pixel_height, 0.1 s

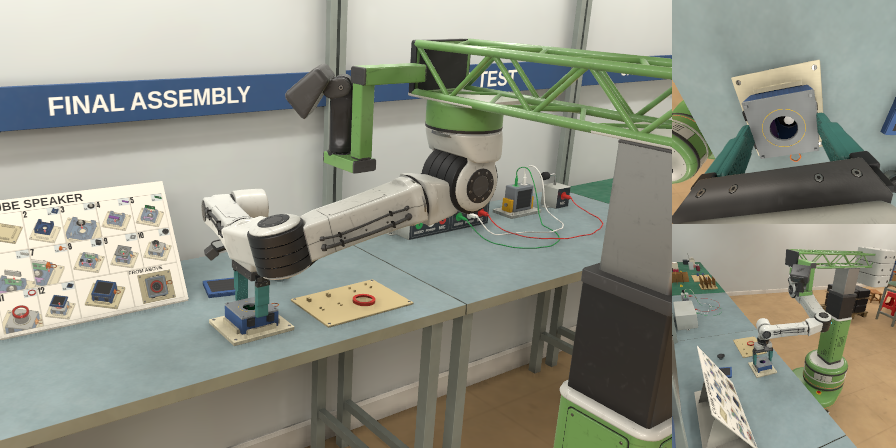R -171 673 1455, 0 100 0, -55 0 83, 87. Base. Camera 732, 1 31 95, 100 -3 0

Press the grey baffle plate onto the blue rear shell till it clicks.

R250302058500500500507 B500500500
